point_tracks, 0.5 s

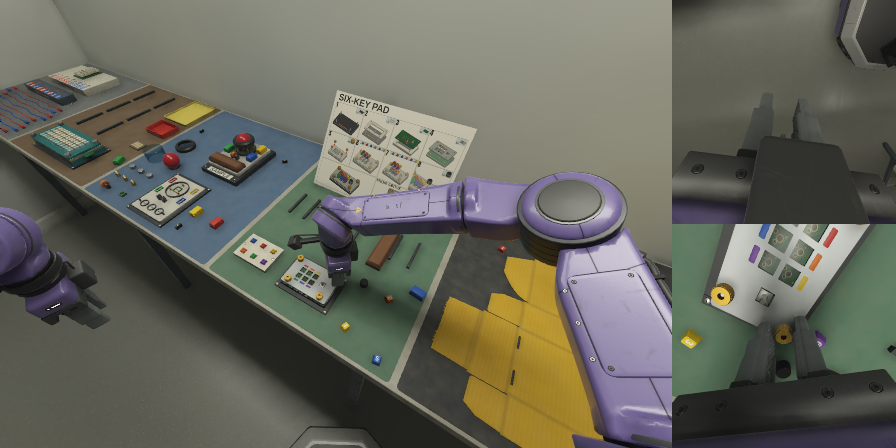R 1 127 687, 0 66 75, -15 -74 65, 23. L -433 161 506, 0 66 75, 63 58 -51, 24. Base. Camera 637, 0 -66 -75
0: (335.4, 245.5, 0.597)
1: (336.8, 282.6, 0.673)
2: (334.1, 267.4, 0.701)
10: (42.8, 278.0, 0.415)
11: (97.2, 321.3, 0.494)
12: (92.7, 303.2, 0.517)
base: (0.000, 0.000, 0.000)

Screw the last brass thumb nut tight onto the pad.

0: (336.0, 245.6, 0.596)
1: (344.4, 275.5, 0.685)
2: (326.9, 274.5, 0.687)
10: (42.9, 278.0, 0.415)
11: (97.3, 321.3, 0.494)
12: (92.7, 303.2, 0.517)
